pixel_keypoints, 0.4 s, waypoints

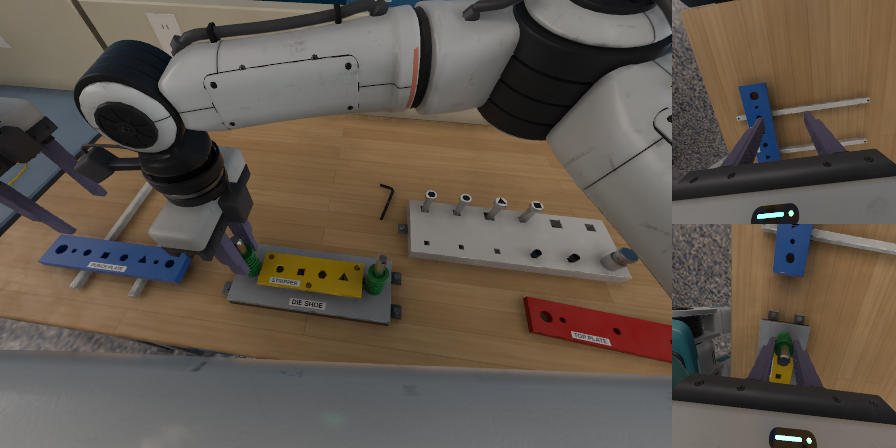R -145 51 409, 0 56 83, 14 -82 55, 31. L -449 -28 453, 0 56 83, 14 -82 55, 73. Camera 448, 0 -56 -83

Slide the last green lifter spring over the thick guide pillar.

R382486529408559544412543502 L173394499262445499226507499
